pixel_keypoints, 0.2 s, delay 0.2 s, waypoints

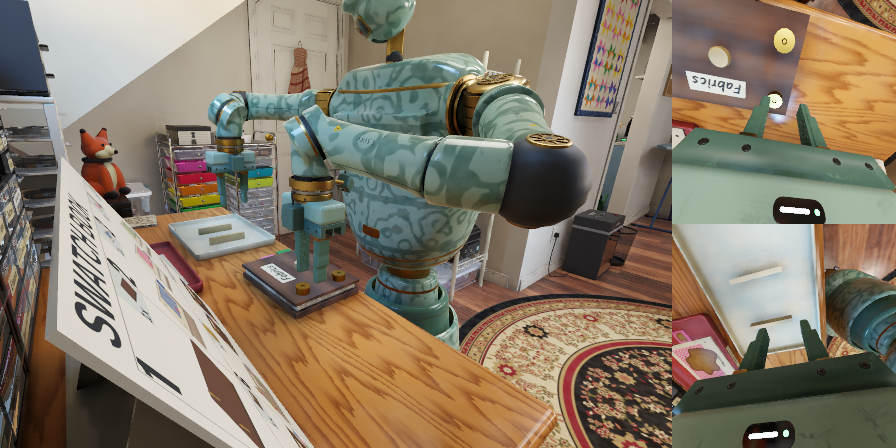R -263 -64 862, -2 95 31, 79 -17 59, 44. L -41 74 548, -3 95 30, 62 26 -74, 38. Base. Camera 317, 2 -95 -31

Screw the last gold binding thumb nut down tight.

R394391501386464500410459500 L493434451507560436477535471 B500500500
